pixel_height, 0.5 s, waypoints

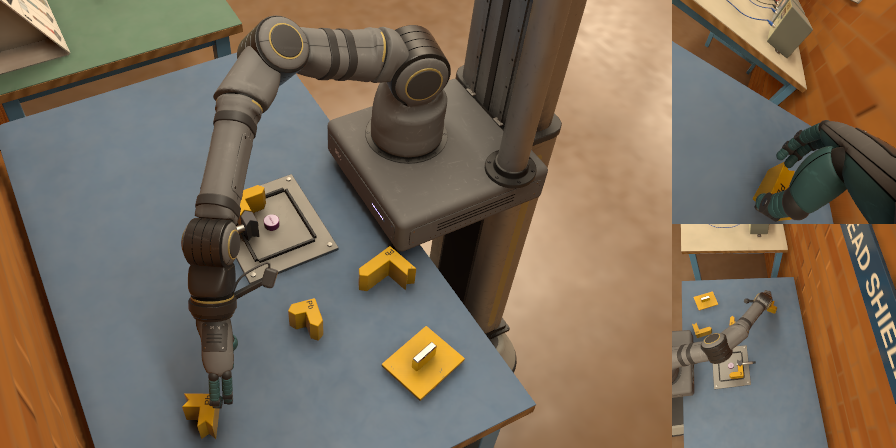R -159 1002 536, 0 100 0, -2 0 -100, 42, tips 13 12 104, 18 66 105, 4 67 105. Base. Camera 1082, 0 77 64, 100 0 0

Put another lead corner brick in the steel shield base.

R194388077500501500501t500499500i500501500m500500500 B502499500
